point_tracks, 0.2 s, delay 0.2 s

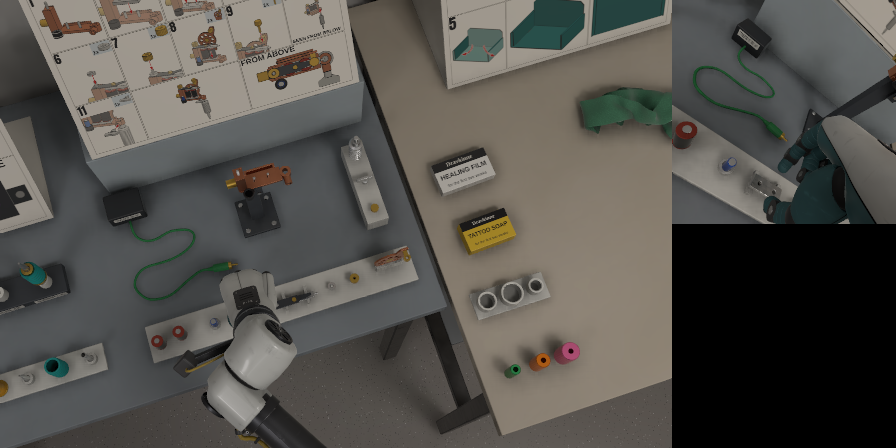R -142 131 1294, 0 30 95, -31 -91 28, 15, tips 15 25 124, 16 68 125, 6 44 75, -10 40 66, -21 39 59. Base. Camera 1327, 0 -29 -96
0: (234.1, 291.0, 1.180)
1: (245.8, 319.0, 1.289)
2: (239.5, 297.6, 1.299)
3: (0.015, 0.025, 0.124)
4: (0.016, 0.068, 0.125)
5: (0.006, 0.044, 0.075)
6: (-0.010, 0.040, 0.066)
7: (-0.021, 0.039, 0.059)
base: (0.000, 0.000, 0.000)

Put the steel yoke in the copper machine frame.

0: (236.3, 295.4, 1.204)
1: (248.4, 321.9, 1.314)
2: (242.1, 300.8, 1.324)
3: (0.015, 0.026, 0.124)
4: (0.015, 0.068, 0.125)
5: (0.006, 0.043, 0.075)
6: (-0.010, 0.040, 0.065)
